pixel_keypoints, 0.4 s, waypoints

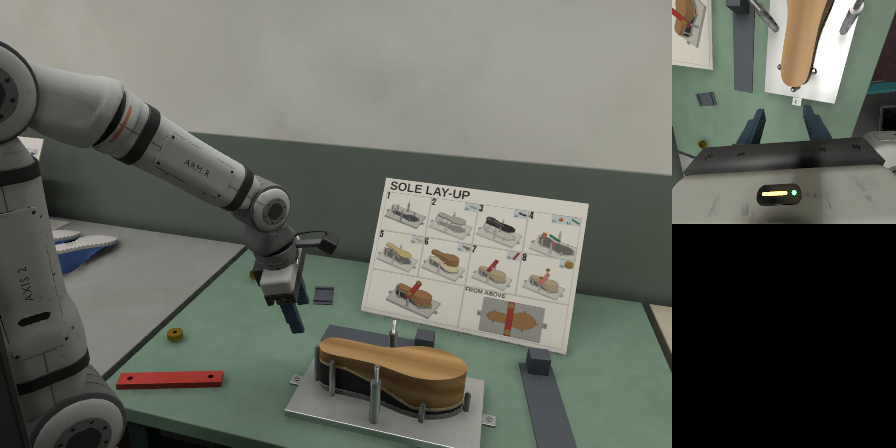R -61 146 914, 22 79 58, -8 60 -79, 54. Base. Camera 631, 2 -93 -38

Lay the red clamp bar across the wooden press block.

R382570537379634524369676519 B500500500
